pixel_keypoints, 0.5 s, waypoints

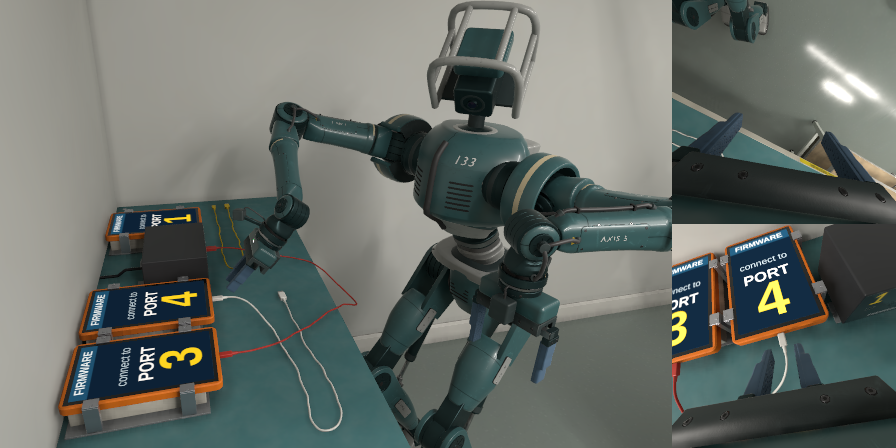R -230 129 1115, -65 74 17, -23 -40 89, 29. L 271 206 800, -4 91 41, 58 35 -73, 110. Base. Camera 666, 4 -91 -41

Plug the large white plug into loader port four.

R451533470415587506425571505 L681594499 B500500500
